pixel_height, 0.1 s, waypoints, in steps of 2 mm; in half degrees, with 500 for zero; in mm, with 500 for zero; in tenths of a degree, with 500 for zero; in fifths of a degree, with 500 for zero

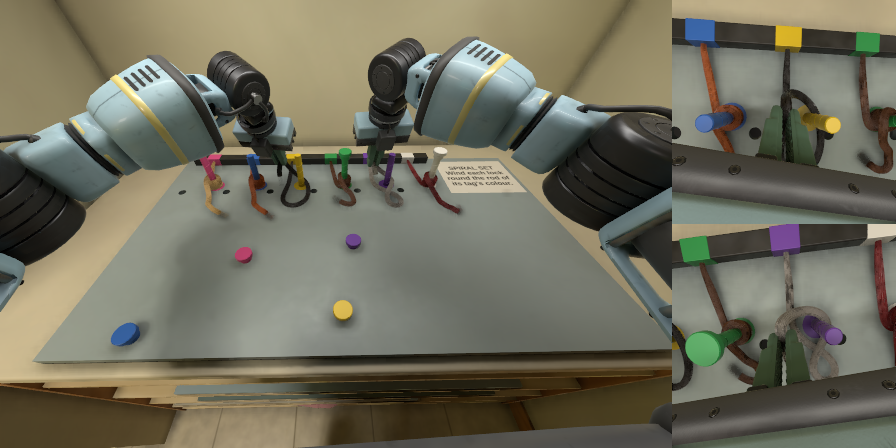R 92 296 487, -3 96 29, 99 -1 14, 6. L -138 296 492, 7 90 44, 99 1 -16, 6. Base. Head -3 47. Camera 1192, 0 73 68, 100 0 0

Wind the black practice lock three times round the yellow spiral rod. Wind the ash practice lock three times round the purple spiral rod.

R376174445491495499494 L277173445498500500494 B500500500 E500499
